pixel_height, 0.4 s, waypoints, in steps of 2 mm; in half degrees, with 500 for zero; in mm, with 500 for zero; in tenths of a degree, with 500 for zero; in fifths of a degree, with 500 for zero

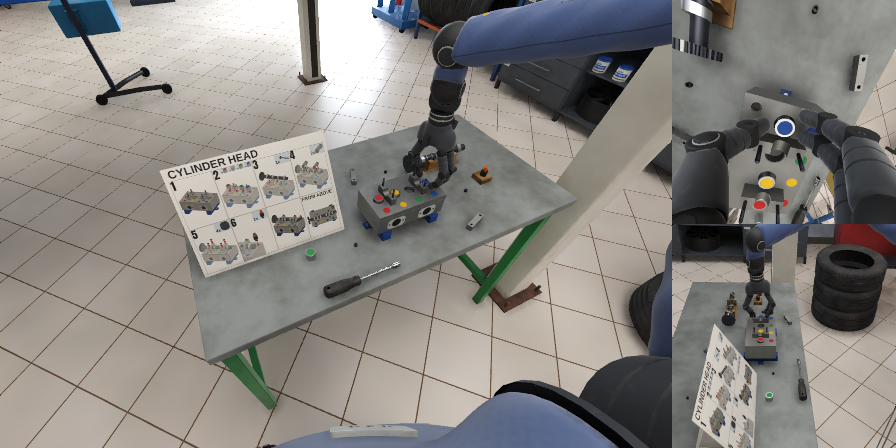R 273 591 698, 3 100 -5, 62 -6 -79, 37, tips 0 -30 177, 15 29 178, -15 30 178. Base. Head -12 49. Camera 1539, 0 76 65, 100 0 0

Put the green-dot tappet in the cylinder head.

R427166494500499500501t500500500i500500500m500500500 B500500500
